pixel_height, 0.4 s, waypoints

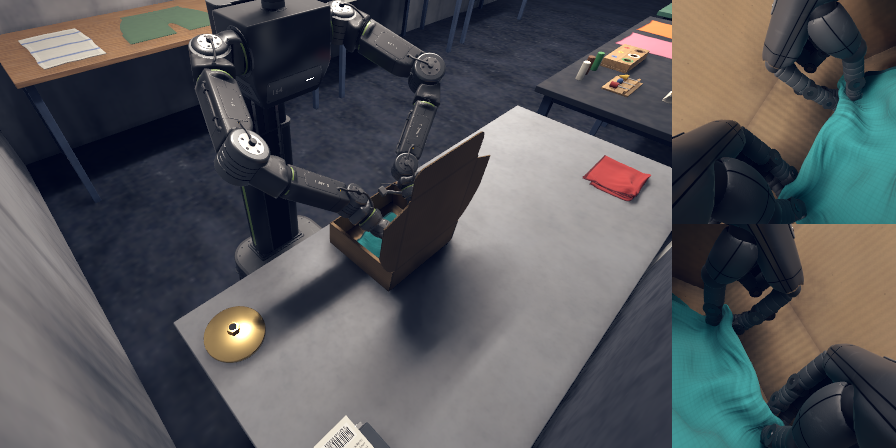R 179 766 636, 25 93 -28, 90 -33 -29, 3, tips 13 28 105, 21 43 106, 6 44 106, -8 36 47, -18 35 43. L 251 767 702, 25 93 -28, -21 33 92, 3, tips 13 -30 105, 21 -44 106, 6 -47 106, -8 -36 47, -18 -35 43. Base. Camera 796, 1 71 70, 100 -1 0

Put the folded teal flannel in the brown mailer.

R399255027500500500521t499494500i499515499m500514499r500498508l500499505 L422237026500500500521t500509500i498486499m500489500r500501507l501502507 B500500500
